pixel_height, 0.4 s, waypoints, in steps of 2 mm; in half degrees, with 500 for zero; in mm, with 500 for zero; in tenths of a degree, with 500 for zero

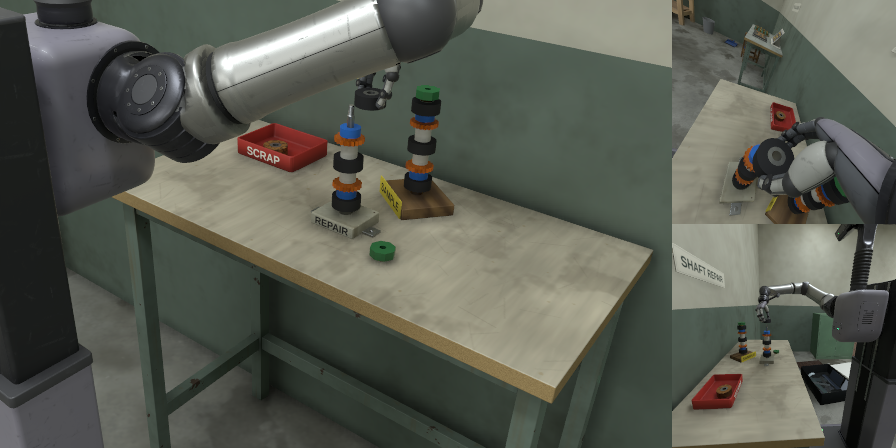R 73 359 1068, -31 94 -13, -38 0 92, 43, tips 12 10 105, 20 66 105, 6 65 105, -8 36 48. Base. Camera 1396, 2 48 87, 100 -4 0

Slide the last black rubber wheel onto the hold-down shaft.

R353091518501500500485t501513499i499494500m500495499r500499501 B500500500
